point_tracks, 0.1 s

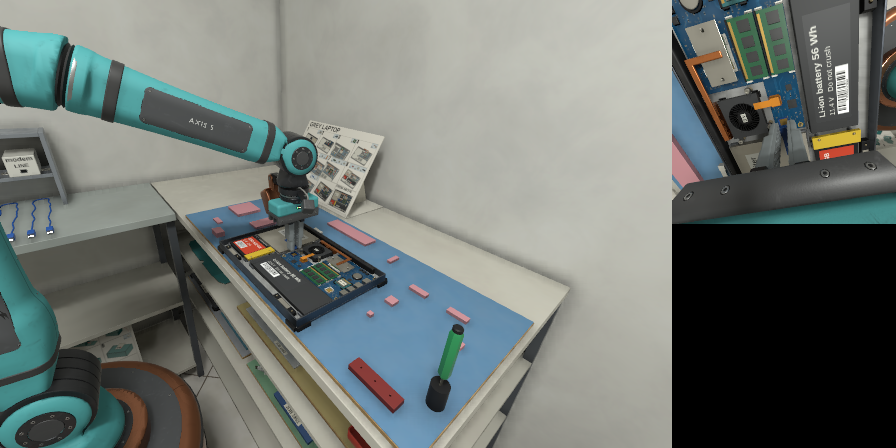R -103 49 750, -5 90 44, -76 25 -60, 11. Camera 431, 5 -90 -43
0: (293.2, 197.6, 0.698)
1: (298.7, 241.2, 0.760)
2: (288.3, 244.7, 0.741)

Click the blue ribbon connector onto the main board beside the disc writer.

0: (293.2, 198.7, 0.699)
1: (297.0, 242.7, 0.758)
2: (290.1, 245.1, 0.745)
